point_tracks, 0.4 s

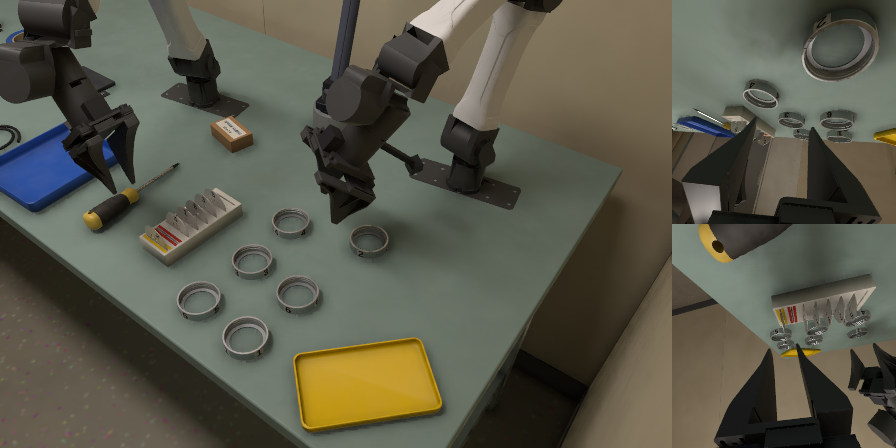R -329 -64 863, 48 85 22, 65 -52 56, 30. L -5 -33 888, -62 64 47, 25 72 -65, 65. Camera 667, 1 -72 -69
0: (73.5, 111.5, 0.836)
1: (105.3, 189.2, 0.849)
2: (133.5, 173.6, 0.877)
10: (381.8, 149.0, 0.832)
11: (338.8, 221.4, 0.860)
12: (325.4, 183.9, 0.915)

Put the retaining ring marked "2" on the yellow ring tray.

0: (66.1, 100.9, 0.834)
1: (98.1, 179.0, 0.847)
2: (126.6, 163.7, 0.875)
10: (406.0, 148.5, 0.858)
11: (377.6, 227.7, 0.874)
12: (347.6, 191.9, 0.929)
